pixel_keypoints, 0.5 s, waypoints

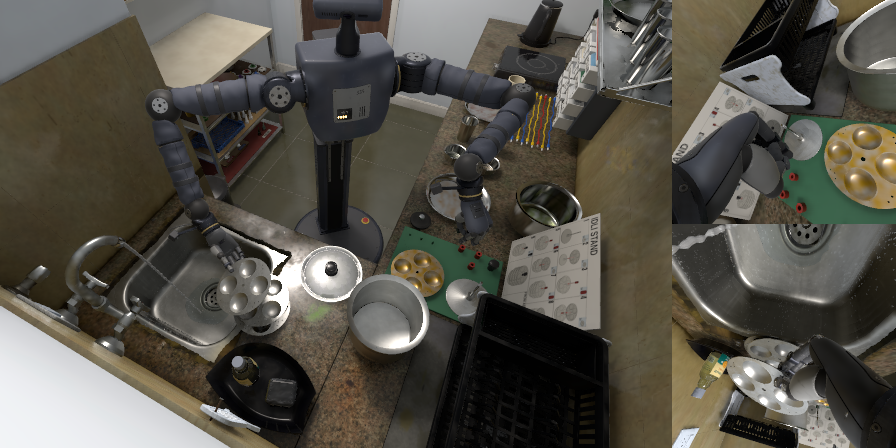R -321 141 1031, 58 61 -54, 16 56 81, 0, tips 16 42 124, 22 54 126, 5 52 125, -12 51 121, -27 49 109. L 372 47 987, -1 59 81, -35 -76 55, 0, tips 21 -44 80, 18 -47 124, 6 -44 75, -10 -40 66, -22 -39 60. Base. Camera 1028, 1 -59 -81

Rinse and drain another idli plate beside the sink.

R379539499399569511401575509t502542473i496472484m500489494r500496498l500500500 L638486500t500500500i500500500m500499499r500500500l500500500 B500500500
